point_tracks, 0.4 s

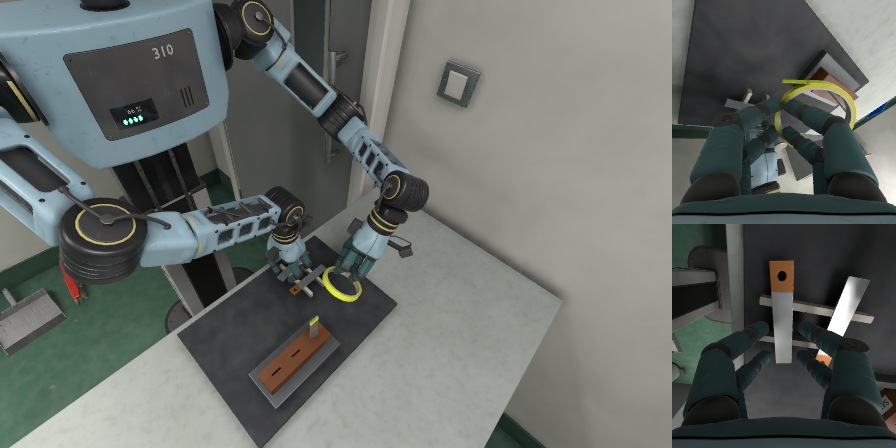R -120 113 816, -6 66 75, 83 45 -33, 30, tips 19 -23 131, 19 23 131, -19 23 131, -19 -23 131. L 21 103 702, -48 74 47, -11 49 -87, 0, tips 18 6 130, 19 -10 130, -19 -12 131, -19 5 130. Base. Camera 730, 6 -66 -75
0: (284.9, 237.7, 0.727)
1: (279.8, 262.7, 0.824)
2: (295.1, 272.5, 0.808)
3: (0.019, -0.023, 0.131)
4: (0.019, 0.023, 0.131)
5: (-0.019, 0.023, 0.131)
6: (-0.019, -0.023, 0.131)
10: (374.4, 230.3, 0.645)
11: (344.4, 273.6, 0.693)
12: (345.1, 267.8, 0.711)
13: (0.018, 0.006, 0.130)
14: (0.019, -0.010, 0.130)
15: (-0.019, -0.012, 0.131)
16: (-0.019, 0.005, 0.130)
base: (0.000, 0.000, 0.000)

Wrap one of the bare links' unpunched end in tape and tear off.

0: (284.8, 239.3, 0.731)
1: (279.8, 264.0, 0.828)
2: (295.1, 273.8, 0.812)
3: (0.019, -0.023, 0.132)
4: (0.019, 0.023, 0.132)
5: (-0.019, 0.022, 0.131)
6: (-0.019, -0.024, 0.131)
10: (374.3, 230.3, 0.645)
11: (344.4, 273.5, 0.693)
12: (345.1, 267.9, 0.710)
13: (0.020, -0.013, 0.119)
14: (0.018, 0.023, 0.108)
15: (-0.020, 0.021, 0.111)
16: (-0.020, -0.024, 0.110)
